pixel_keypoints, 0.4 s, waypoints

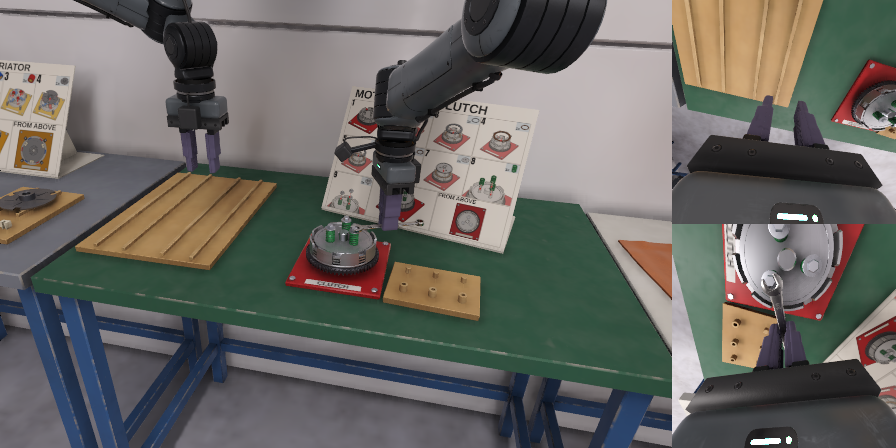R 96 -5 860, -3 89 46, -20 -46 87, 10. L -247 -112 872, -3 88 46, 99 8 -9, 32. Base. Camera 488, 3 -89 -46

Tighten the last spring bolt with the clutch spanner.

R556402497552499502550491492 L361312500 B500500500
